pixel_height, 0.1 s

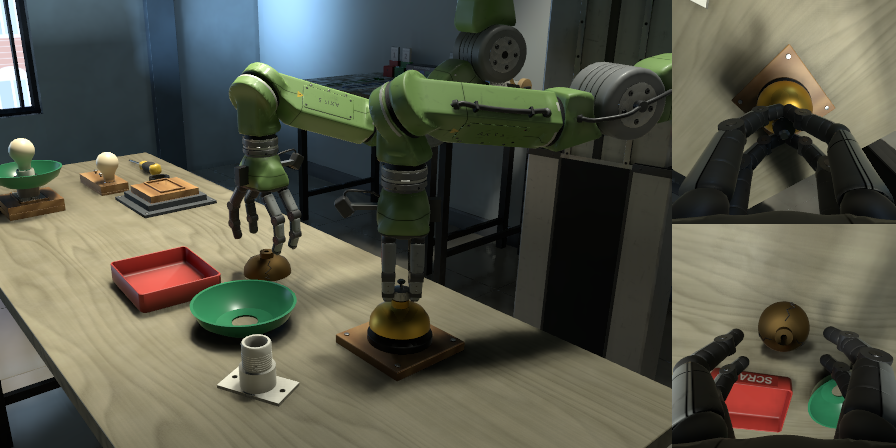R -128 410 1092, 0 100 0, 72 0 -69, 89, tips 19 -53 147, 18 52 147, -18 53 147, -18 -52 147. L 88 392 829, 0 100 0, 7 0 100, 0, tips 19 5 145, 18 -6 146, -18 -4 146, -18 7 146. Base. Camera 480, 0 33 94, 100 0 0

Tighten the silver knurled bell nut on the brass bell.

R263235070500500500501t500500500i500500500m500500500r500500500 L400290088500495500500t500507501i500496500m500494500r500504500 B500500500
